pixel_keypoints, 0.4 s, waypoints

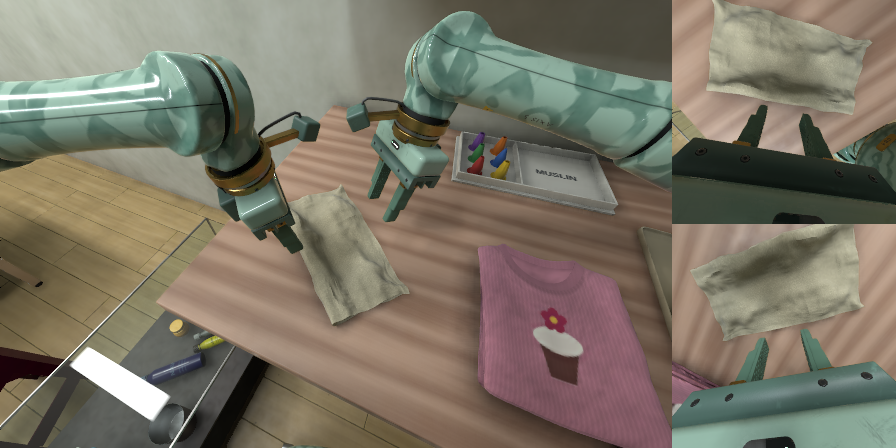R 78 -35 437, -23 69 68, -36 -71 60, 46. L -71 10 399, 23 55 81, 37 72 -59, 46. Base. Head 8 50. Camera 395, 0 -64 -77

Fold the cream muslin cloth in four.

R562374508543493508526452506 L429424533469529526457483524 B500500500 E499500
